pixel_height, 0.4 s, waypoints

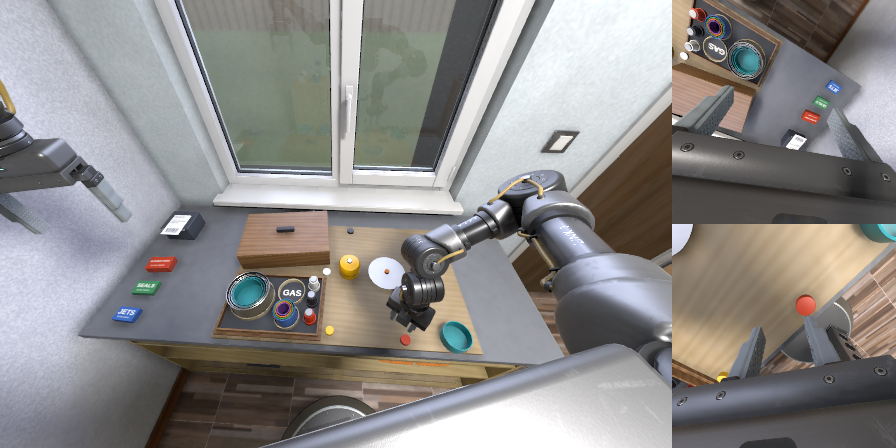R 195 674 249, 0 100 0, 78 0 -62, 46. L -413 256 257, 0 100 0, -98 0 -22, 110. Base. Camera 777, 0 72 69, 100 0 0

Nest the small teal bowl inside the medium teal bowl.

R456330085500500500500 L079218521
